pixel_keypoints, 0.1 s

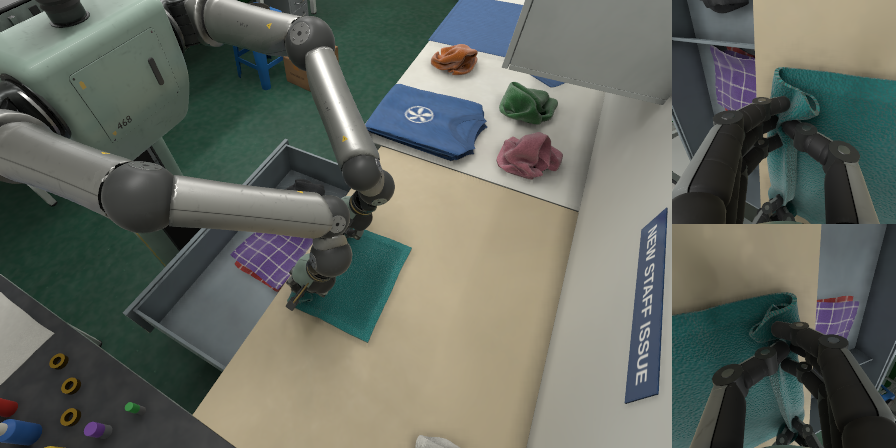R -73 146 857, -27 38 88, -83 -56 -1, 0, tips 0 -4 142, 23 -3 143, 0 13 148, -23 2 145. L 10 17 945, -31 40 86, 81 58 3, 3, tips 0 8 143, 23 -3 145, 0 -13 148, -23 -5 145. Base. Camera 1592, -4 -59 -81

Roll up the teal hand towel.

R476567501473594499466587501t500497501i500509502m500493498r500504501 L516475502508513501498503503t500506503i500491502m500503498r500493501 B500500500
